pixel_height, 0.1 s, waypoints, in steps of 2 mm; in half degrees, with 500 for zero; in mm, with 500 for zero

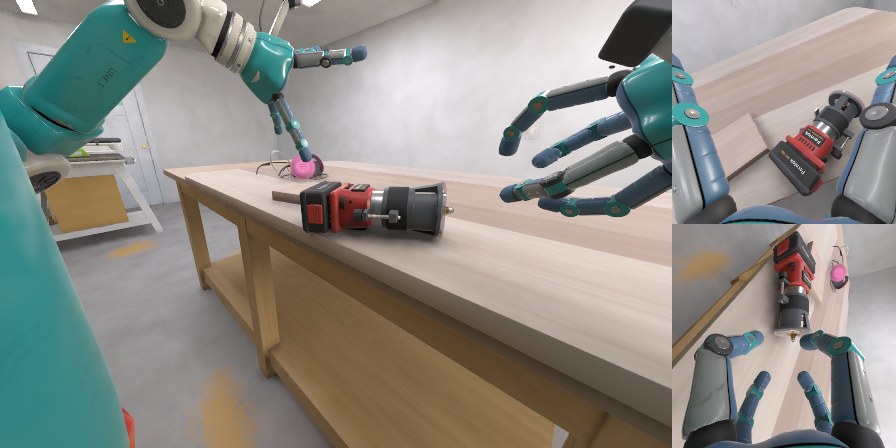R 191 34 232, -31 55 78, 75 -37 55, 56, tips 0 -38 123, 31 0 122, 0 31 122, -31 0 122. L -24 -46 430, 73 44 52, 68 -42 -60, 126, tips 0 105 99, 104 0 101, 0 -104 100, -104 0 100. Camera 1108, 0 35 94, 100 0 0

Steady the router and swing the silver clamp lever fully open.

R488188526506510489505t500501501i506500501m500506501r494500501 L335106577487491493500t500500500i501500498m500499498r499500498
